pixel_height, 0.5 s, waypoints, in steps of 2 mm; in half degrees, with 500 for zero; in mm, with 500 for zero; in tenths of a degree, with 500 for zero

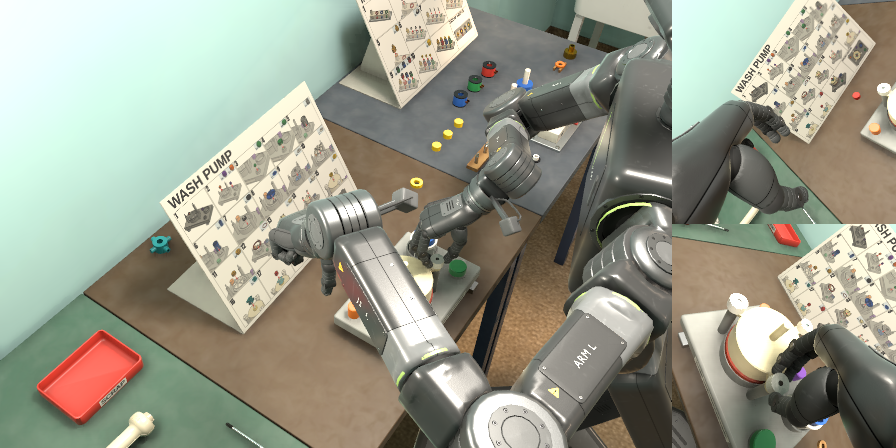R 190 977 847, 0 100 -1, -100 0 -3, 17, tips 14 30 124, 24 62 125, 7 62 125, -10 43 56, -22 42 51. L -28 785 660, -1 100 0, 50 0 -86, 62, tips 15 -8 124, 24 -85 125, 7 -85 125, -10 -41 66, -22 -39 60. Base. Camera 1927, 0 72 69, 100 -1 0

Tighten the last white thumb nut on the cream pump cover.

R437259475501540499485t504513496i499494499m500494498r500500500l501499501 L312267572500500500501t500500500i500500500m500500500r500500500l500500500 B500500500
